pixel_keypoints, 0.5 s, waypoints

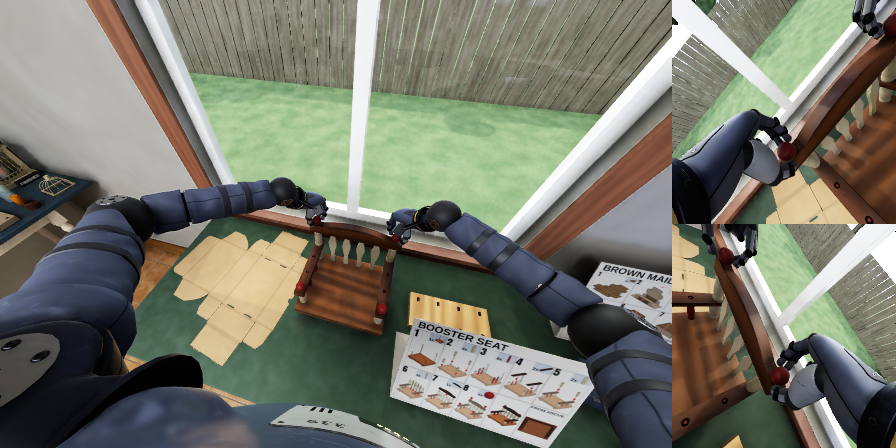R 196 40 731, 1 65 76, -37 -70 61, 31, tips 15 24 124, 24 70 125, 6 70 125, -10 40 63, -22 40 57. L -66 -14 779, 0 66 76, -56 63 -55, 30, tips 15 -24 124, 24 -69 125, 6 -70 125, -10 -42 60, -21 -39 56. Base. Head 14 49. Camera 877, 0 -65 -76

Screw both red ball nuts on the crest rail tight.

R568478499569521510551513489t500500500i500500500m500500500r500500503l500500503 L477452500480501493479483508t500501500i500500500r500500504l501500503 B500500500 E500500
